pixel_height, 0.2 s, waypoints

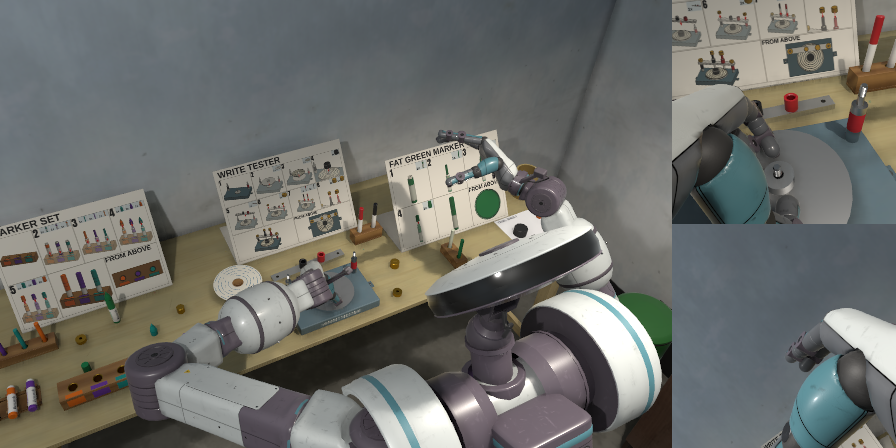R 286 841 1167, -100 6 -2, -4 -29 96, 119, tips 21 -13 152, 30 130 154, 6 130 155. L -9 1266 1102, 38 89 23, 51 1 -86, 29, tips 24 -25 134, 25 -92 135, 9 -55 85. Base. Camera 1309, 1 67 74, 100 -1 0

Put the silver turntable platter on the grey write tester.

R447157468t500500500i500500500 L329289043500500500499t500500500i500501500m500501507 B500500500
